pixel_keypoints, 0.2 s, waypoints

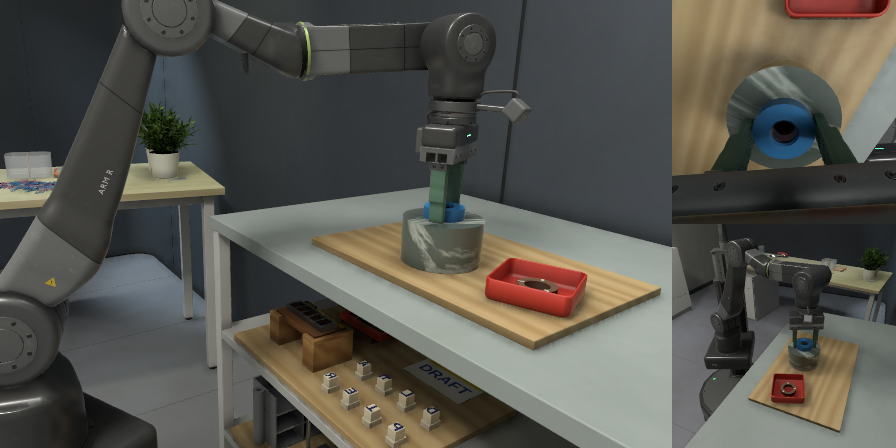R 155 -21 778, -3 96 27, -49 22 -85, 57. Base. Camera 1154, 3 -96 -27

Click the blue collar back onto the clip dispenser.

R615346499619462516595484480 B500500500
